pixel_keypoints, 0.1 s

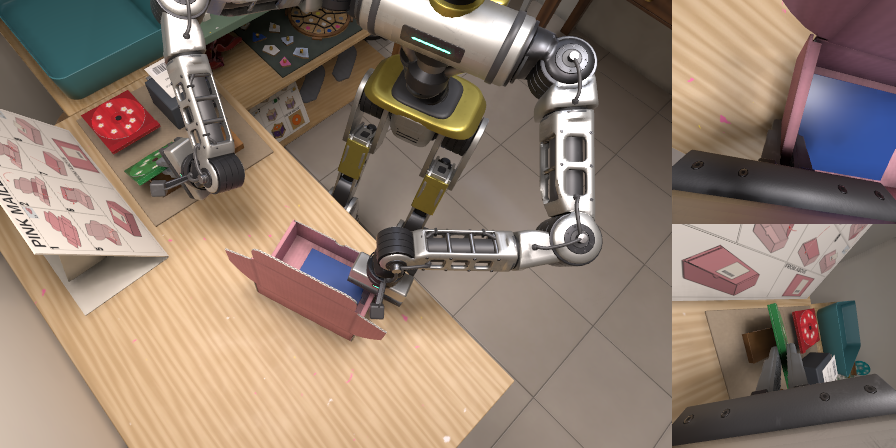R -345 -118 918, -72 -15 68, -36 -76 -55, 10. L 69 157 932, -15 55 82, -89 -44 14, 9. Base. Camera 920, 7 -43 -90

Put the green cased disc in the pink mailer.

R360416489333417488326402492 L546572500527608500538616500 B500500500
